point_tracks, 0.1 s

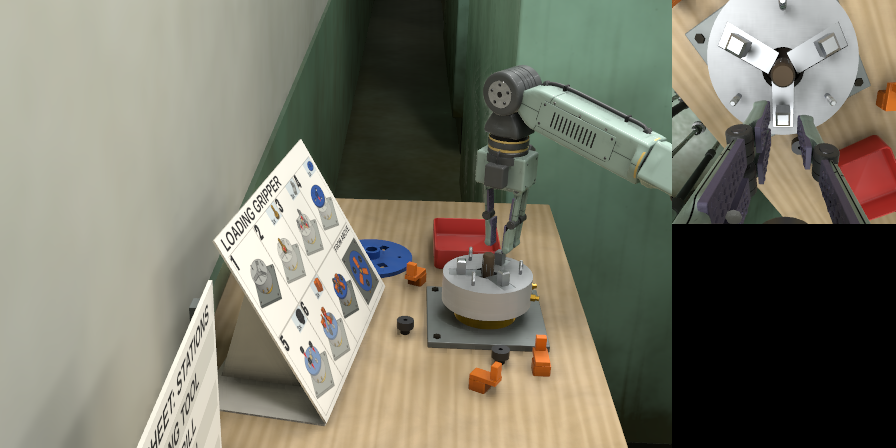R 269 20 1589, 0 92 40, -82 -22 52, 23. Base. Camera 1656, 0 -92 -40
0: (505.5, 166.2, 1.541)
1: (512.6, 238.6, 1.578)
2: (488.3, 232.4, 1.600)
base: (0.000, 0.000, 0.000)

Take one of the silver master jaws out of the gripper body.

0: (505.2, 168.6, 1.543)
1: (512.4, 240.8, 1.579)
2: (488.1, 234.7, 1.602)
